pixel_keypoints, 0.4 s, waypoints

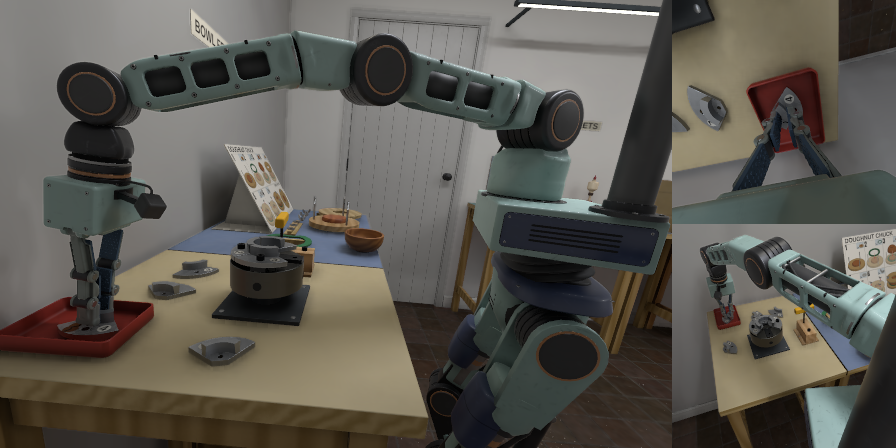R -336 115 424, -21 95 22, -1 23 -97, 12. Base. Camera 268, 8 -97 -22

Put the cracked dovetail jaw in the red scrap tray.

R265501503274610519248635484
